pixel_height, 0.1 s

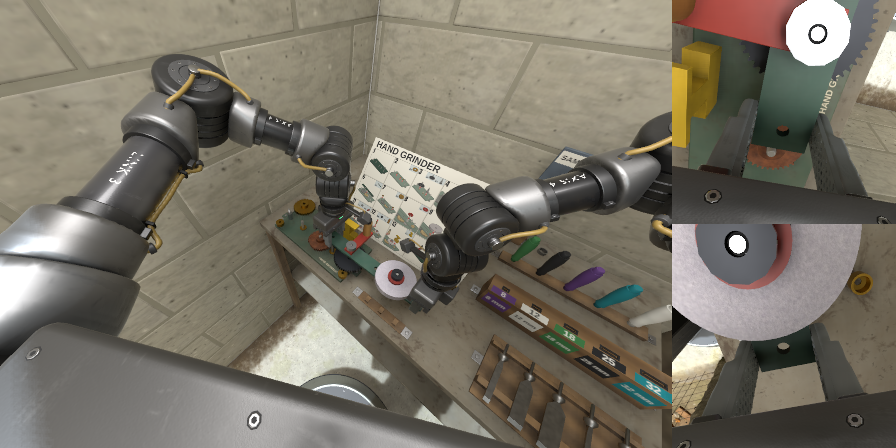R 200 527 210, 0 100 0, 68 0 73, 40. L -6 528 400, 0 100 0, -68 0 -73, 40. Base. Camera 620, 0 76 65, 100 0 0

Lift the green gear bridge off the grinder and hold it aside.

R418300092500500500490 L333237093500500499490 B500500500
